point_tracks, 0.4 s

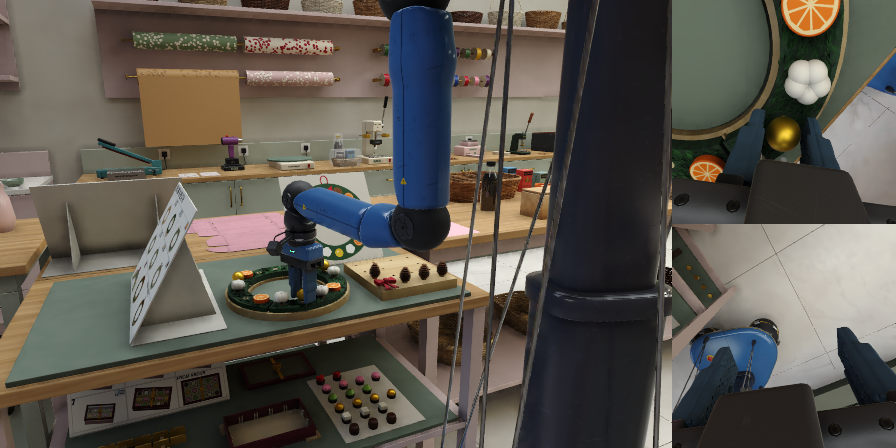R 713 -71 1324, 1 97 24, 100 -3 8, 94. L -75 160 1058, 2 97 24, 70 16 -70, 36. Base. Camera 466, -1 -97 -24
0: (590.1, 155.7, 1.295)
1: (566.1, 198.7, 1.319)
2: (604.2, 197.5, 1.328)
10: (300.3, 242.6, 1.029)
11: (310.1, 296.5, 1.038)
12: (294.3, 290.0, 1.077)
base: (0.000, 0.000, 0.000)

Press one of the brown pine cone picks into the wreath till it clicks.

0: (590.1, 155.7, 1.295)
1: (566.1, 198.6, 1.319)
2: (604.2, 197.5, 1.328)
10: (301.1, 228.3, 1.023)
11: (310.9, 282.7, 1.032)
12: (295.0, 276.7, 1.071)
